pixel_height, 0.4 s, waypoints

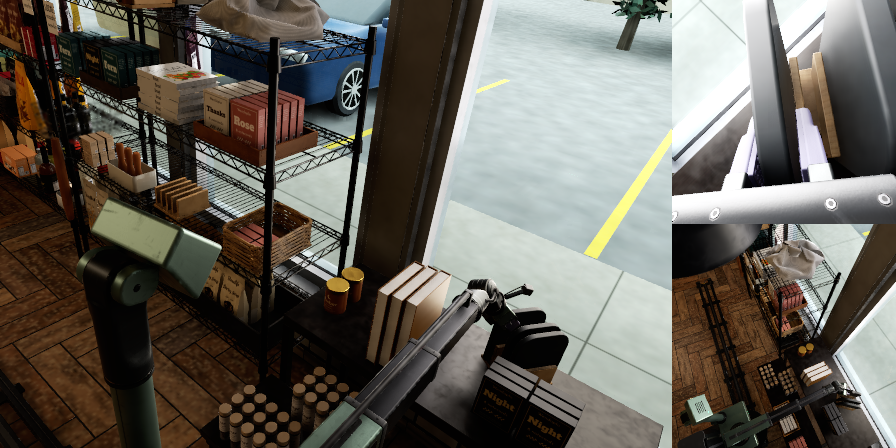R 616 948 1107, 69 70 18, 26 0 -97, 23. Base. Camera 1007, 5 51 86, 99 -10 0

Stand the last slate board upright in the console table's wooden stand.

R517300139500500500500 B500500500
